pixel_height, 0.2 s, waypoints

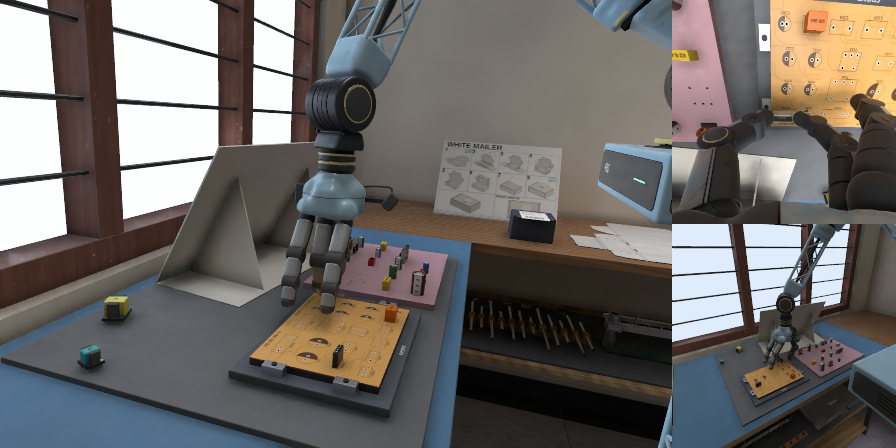R 4 258 693, -1 100 -5, -31 -5 -95, 25, tips 0 -26 176, 30 95 176, 0 23 178, -30 95 176. Base. Camera 330, 1 23 97, 100 -6 0

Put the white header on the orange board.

R327279071500500501485t500505499i500502500m500492497r500501500 B500500500
